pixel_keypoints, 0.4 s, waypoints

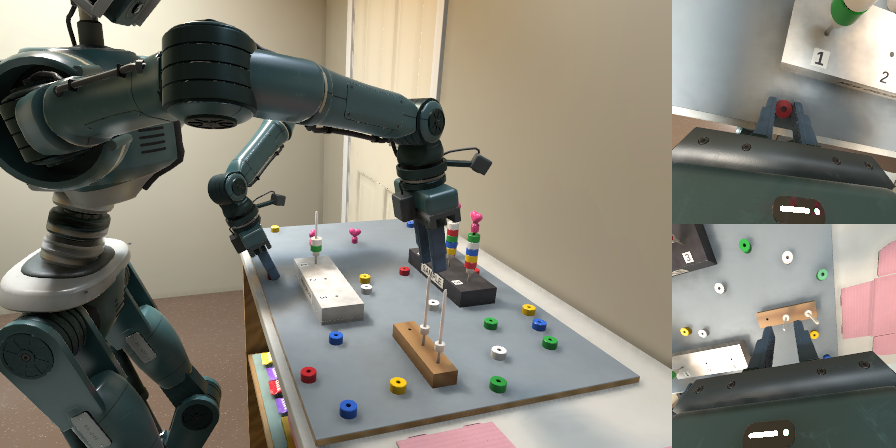R 145 53 736, 18 91 36, 30 30 -90, 28. L -139 102 1064, 37 83 41, 31 31 -90, 23. Base. Camera 460, 2 -95 -31

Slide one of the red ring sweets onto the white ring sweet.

L441397453468477458464470453 B500500500
